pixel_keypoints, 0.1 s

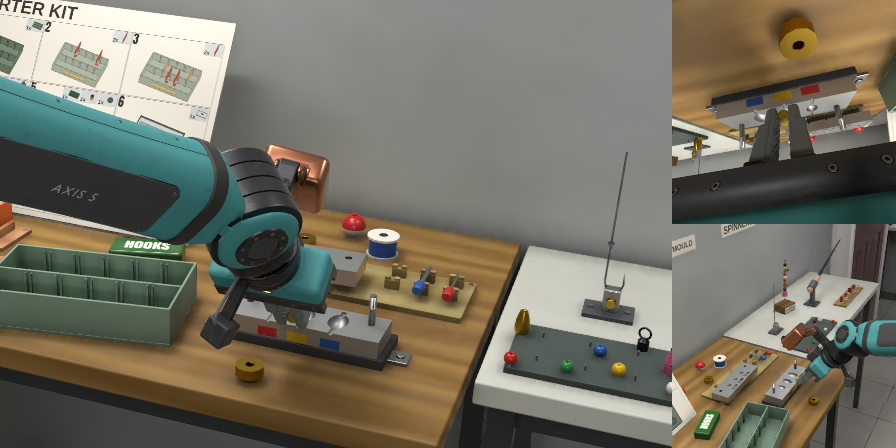R -47 95 1129, 15 48 86, -95 -17 26, 11. Camera 581, 6 -92 -39

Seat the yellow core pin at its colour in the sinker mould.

R431561501464640502446635500
